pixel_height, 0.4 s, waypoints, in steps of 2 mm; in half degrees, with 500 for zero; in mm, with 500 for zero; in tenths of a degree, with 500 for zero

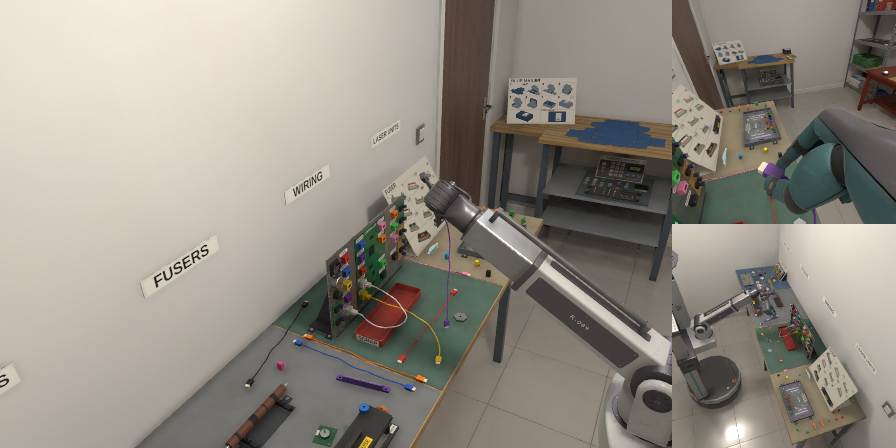R 268 708 1334, -27 76 59, 91 0 42, 0, tips 19 35 123, 16 62 122, 7 33 72, -8 30 65, -17 31 58. Base. Camera 1964, -3 47 88, 100 6 0

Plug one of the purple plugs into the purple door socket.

R442216622500500500500t499510496i501491498m500500498r499499498l500500500 B500500500
